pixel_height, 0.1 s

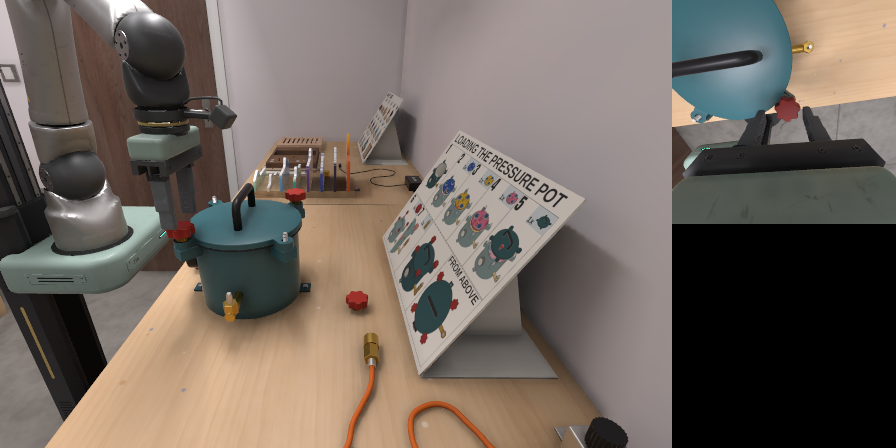R -235 208 488, -2 100 -1, -6 -1 -100, 53. Base. Camera 396, 0 42 91, 100 -1 0

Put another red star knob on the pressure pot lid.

R185190211492477512500 B500500500
